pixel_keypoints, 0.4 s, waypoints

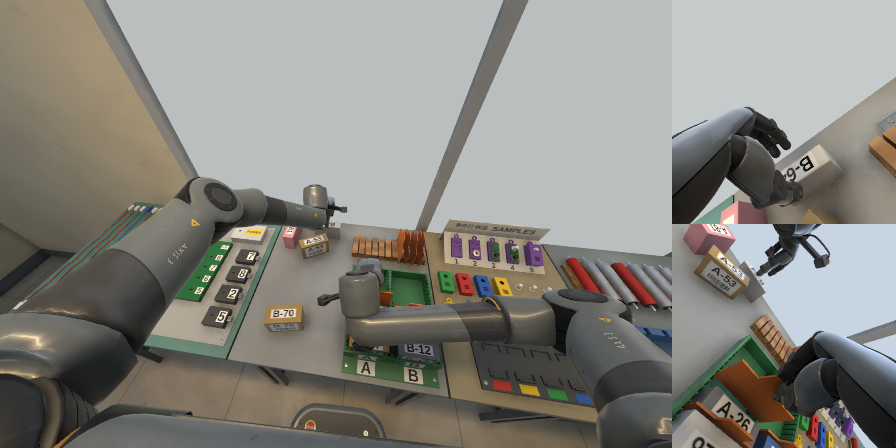R 98 173 626, 32 64 70, 9 -76 65, 0, tips 17 41 123, 24 55 124, 6 53 124, -13 42 56. L -31 -22 889, 0 68 73, -14 73 -67, 44, tips 16 -16 124, 26 -77 125, 6 -77 125, -13 -40 67. Base. Camera 743, 0 -69 -73

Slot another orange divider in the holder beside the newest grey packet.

R523567501534602502534592502t506533482i498481491m500483490r500500501 L489464527489504529492490519t501494499i500503500m500503499r500500500 B500500500
